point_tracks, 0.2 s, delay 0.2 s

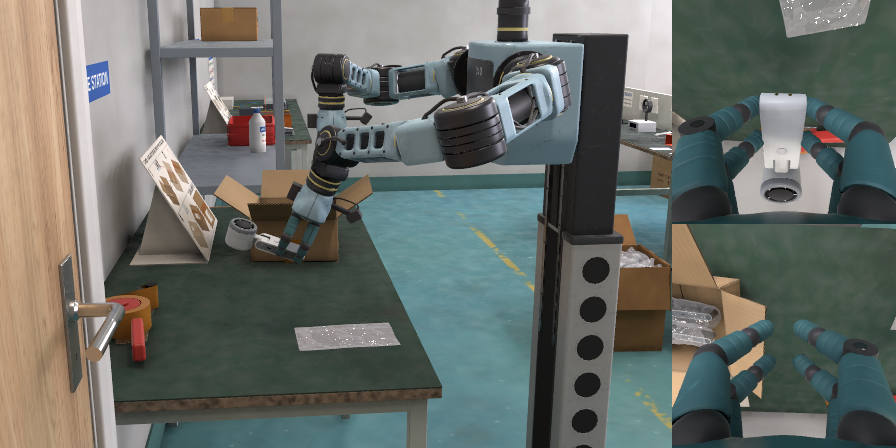R -12 -127 1796, -1 97 26, 13 26 -96, 16, tips 19 -16 131, 19 16 131, -19 16 131, -19 -16 131. L -83 46 1490, -40 83 39, -11 38 -92, 30, tips 18 22 130, 19 -24 131, -19 -25 131, -19 22 130. Base. Camera 1328, -1 -97 -25
0: (330.3, 113.8, 1.765)
1: (328.8, 165.5, 1.813)
2: (330.7, 168.5, 1.778)
3: (0.019, -0.016, 0.131)
4: (0.019, 0.016, 0.131)
5: (-0.019, 0.016, 0.131)
6: (-0.019, -0.016, 0.131)
10: (316.2, 193.5, 1.443)
11: (288.8, 253.0, 1.467)
12: (293.1, 242.0, 1.513)
13: (0.018, 0.022, 0.130)
14: (0.019, -0.024, 0.131)
15: (-0.019, -0.025, 0.131)
16: (-0.019, 0.022, 0.130)
base: (0.000, 0.000, 0.000)

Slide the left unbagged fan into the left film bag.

0: (353.1, 137.2, 1.645)
1: (350.9, 192.1, 1.692)
2: (353.8, 195.7, 1.657)
3: (0.019, -0.017, 0.131)
5: (-0.019, 0.016, 0.130)
6: (-0.019, -0.015, 0.130)
10: (325.8, 183.1, 1.394)
11: (295.1, 235.0, 1.449)
12: (305.7, 228.1, 1.477)
13: (0.018, -0.007, 0.117)
14: (0.020, 0.022, 0.100)
15: (-0.019, 0.023, 0.100)
16: (-0.018, -0.022, 0.102)
